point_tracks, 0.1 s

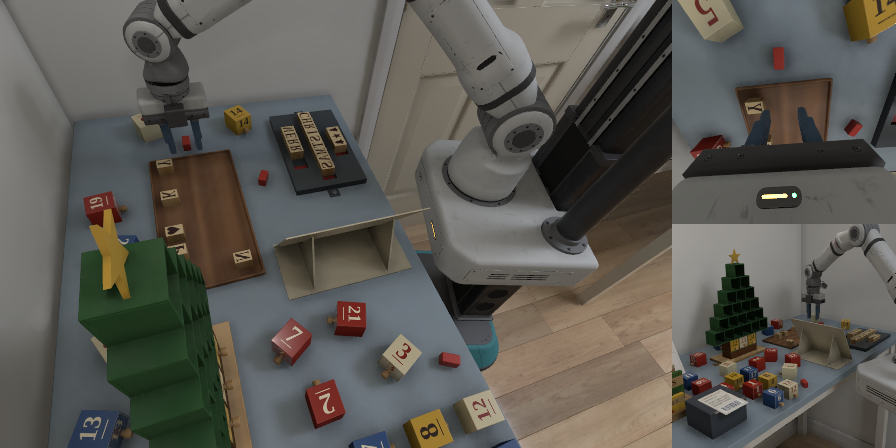R -301 -159 749, -10 60 79, 94 -21 28, 39. Base. Camera 601, 11 -60 -79
0: (169.7, 90.8, 0.653)
1: (169.0, 145.7, 0.741)
2: (199.8, 141.3, 0.757)
base: (0.000, 0.000, 0.000)

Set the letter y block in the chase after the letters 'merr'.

0: (147.0, 98.5, 0.654)
1: (148.3, 152.5, 0.740)
2: (179.6, 147.9, 0.757)
